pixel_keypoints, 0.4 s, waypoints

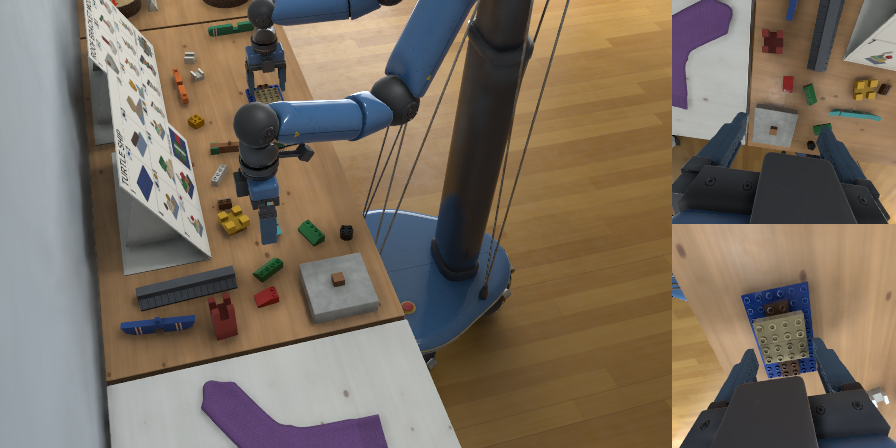R -187 -371 1984, -2 68 73, -96 18 -19, 73. L -136 -11 1376, -2 69 73, -26 -71 66, 94. Base. Camera 1258, 2 -69 -73

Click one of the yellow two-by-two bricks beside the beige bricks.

R421252465436309464413312469 L423419500 B500500500
